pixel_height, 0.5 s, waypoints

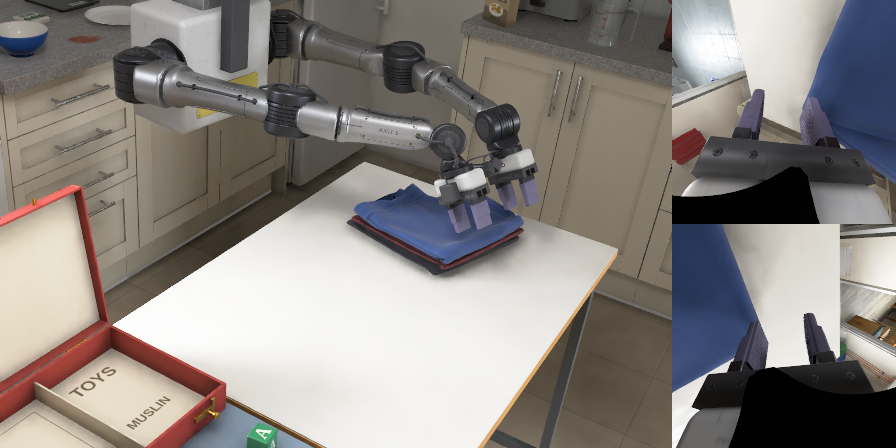R 348 848 1530, 38 84 -39, 59 -55 -60, 46. L 468 850 1647, 38 84 -39, -58 54 61, 46. Base. Camera 969, 4 50 87, 100 -8 0

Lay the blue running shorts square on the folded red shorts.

R468219127502503500503 L518196125499496503503 B500500500
